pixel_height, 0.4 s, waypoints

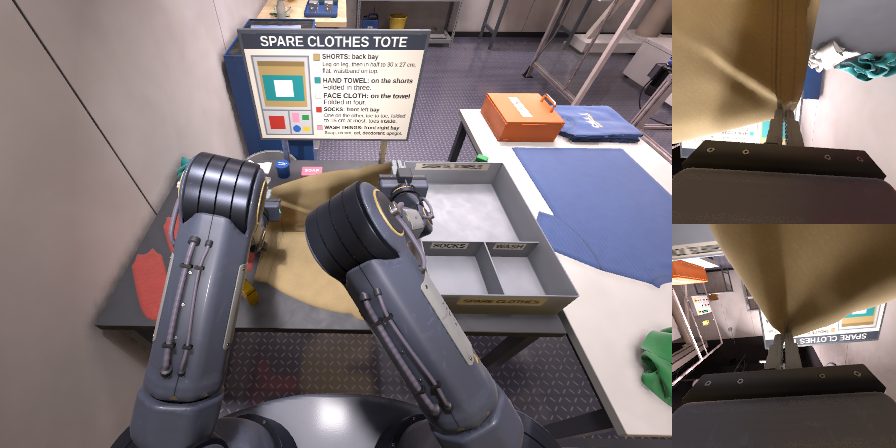R 160 489 631, 1 9 100, -100 0 1, 3. L -202 597 637, 1 31 95, -100 -1 1, 4. Base. Head 0 49. Camera 785, 0 75 66, 100 0 0

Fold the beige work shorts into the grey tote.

R395164296500500500499 L266192188500500500502 B497500500 E500499
